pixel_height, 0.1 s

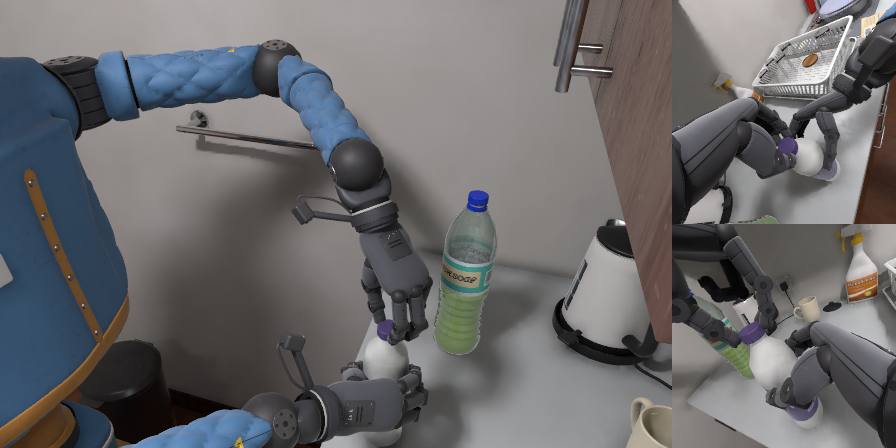R 71 580 527, 23 47 85, 97 0 -25, 58, tips 17 9 124, 27 83 125, 6 83 124, -15 79 121. L 71 493 535, 0 100 1, -56 -1 83, 23, tips 16 -28 123, 25 -67 124, 6 -66 124, -13 -40 60. Camera 717, 0 53 85, 100 0 0

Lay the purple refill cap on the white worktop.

R384372137500500500485t503530495i499484498m500490498r500498500 L388323223500467500485t504476492i499512497m500511496r500499498
